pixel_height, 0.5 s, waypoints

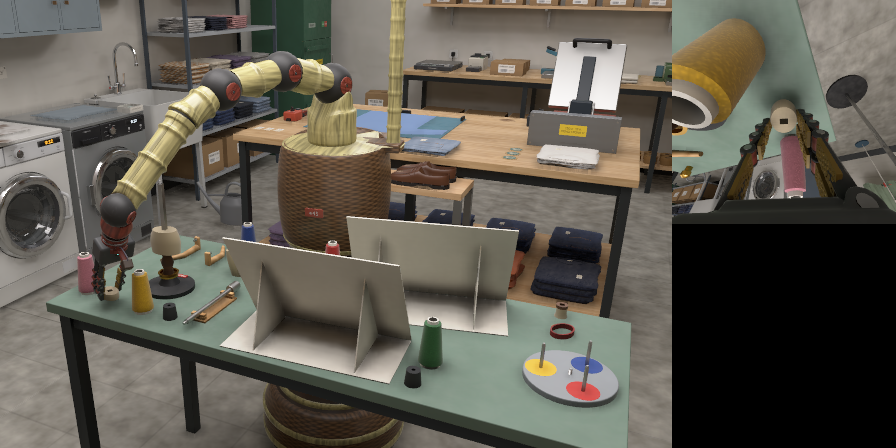R -601 757 1531, -29 90 32, -74 0 -67, 40. Base. Camera 805, 0 35 94, 100 -1 0

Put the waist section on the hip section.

R109220233500493500490 B500500500
